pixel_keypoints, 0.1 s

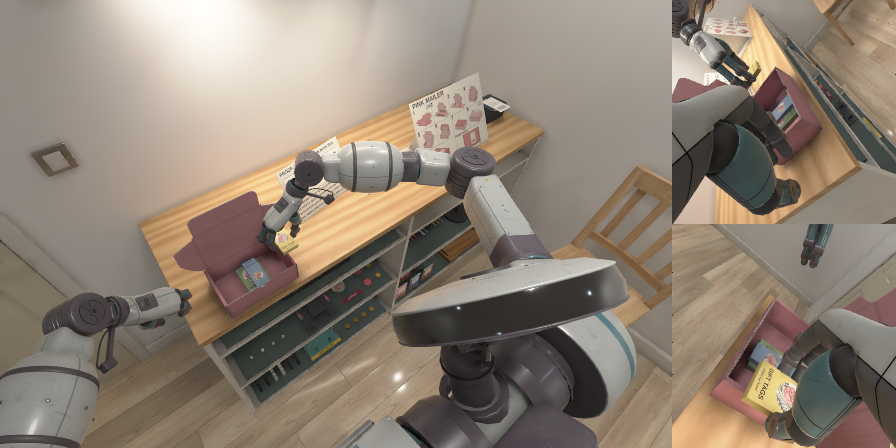R -164 47 1094, -5 60 80, -80 46 -39, 49, tips 20 22 153, 30 91 155, 6 91 155. L -423 233 899, -19 42 89, -80 46 -39, 30, tips 22 -33 153, 30 -83 155, 5 -83 154. Base. Camera 1839, -1 -66 -75

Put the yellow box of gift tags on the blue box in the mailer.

R427499483438527482423540488t502524495i500485497m500492498 L323620500326641501343628498t500500500i500501500m500500500 B500500500
